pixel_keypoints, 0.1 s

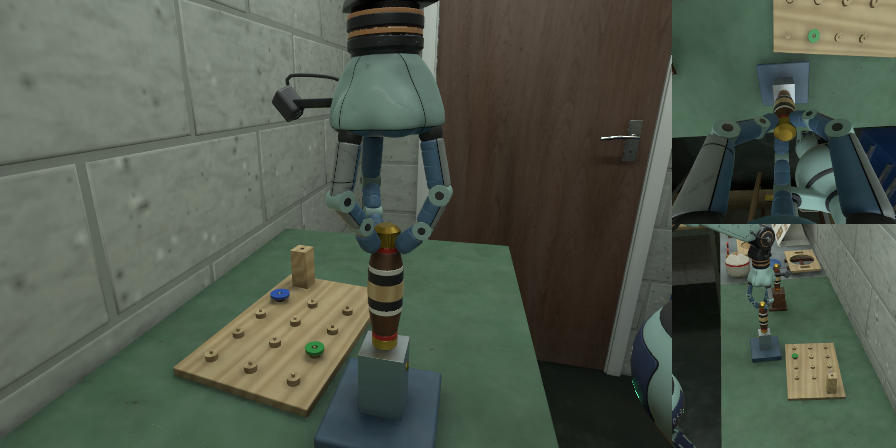R 44 9 363, 3 95 30, 78 -21 59, 18, tips 0 -16 145, 16 6 146, -18 6 147. Base. Camera 1190, -2 -95 -30

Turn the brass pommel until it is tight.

R548304501535515520558508486t500500500i497501499m504501499 B500500500
